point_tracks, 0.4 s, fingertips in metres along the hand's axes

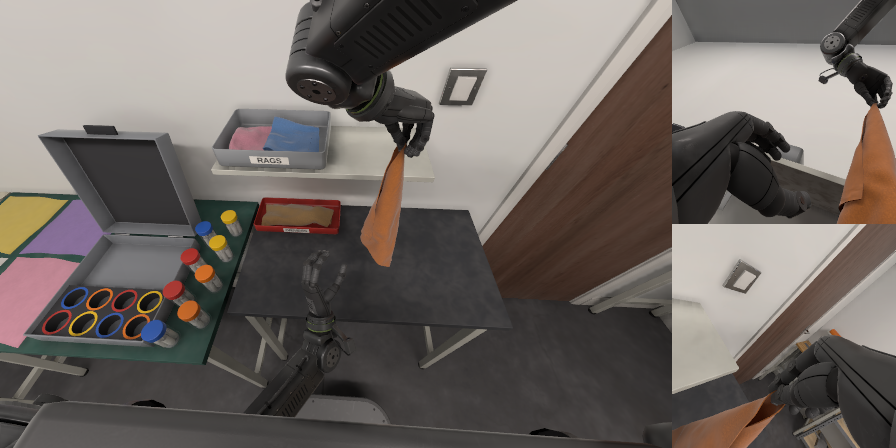R 111 -130 408, 24 53 82, 89 -46 4, 0, tips 12 38 105, 19 43 106, 2 40 106, -10 38 102, -23 40 92. L -4 85 546, 49 -83 28, 67 56 49, 45, tips 13 -10 105, 18 -68 105, 3 -68 105, -11 -69 102, -23 -71 92. Base. Camera 709, 0 -63 -78
0: (400.5, 68.2, 0.310)
1: (396.9, 146.5, 0.408)
2: (407.6, 141.0, 0.408)
3 thumb: (0.012, 0.038, 0.105)
4 index: (0.019, 0.043, 0.106)
5 middle: (0.002, 0.040, 0.106)
6 ring: (-0.010, 0.038, 0.102)
7 little: (-0.023, 0.040, 0.092)
10: (304.5, 312.2, 0.511)
11: (342.6, 268.5, 0.562)
12: (322.7, 254.1, 0.530)
13 thumb: (0.013, -0.010, 0.105)
14 index: (0.018, -0.068, 0.105)
15 middle: (0.003, -0.068, 0.105)
16 ring: (-0.011, -0.069, 0.102)
17 little: (-0.023, -0.071, 0.092)
base: (0.000, 0.000, 0.000)

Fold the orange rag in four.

0: (400.5, 68.1, 0.310)
1: (396.9, 146.5, 0.408)
2: (407.6, 141.0, 0.408)
3 thumb: (0.015, 0.063, 0.093)
4 index: (0.016, 0.027, 0.098)
5 middle: (0.004, 0.032, 0.102)
6 ring: (-0.010, 0.039, 0.103)
10: (304.6, 312.2, 0.512)
11: (342.6, 268.5, 0.562)
12: (322.8, 254.1, 0.530)
16 ring: (-0.011, -0.070, 0.102)
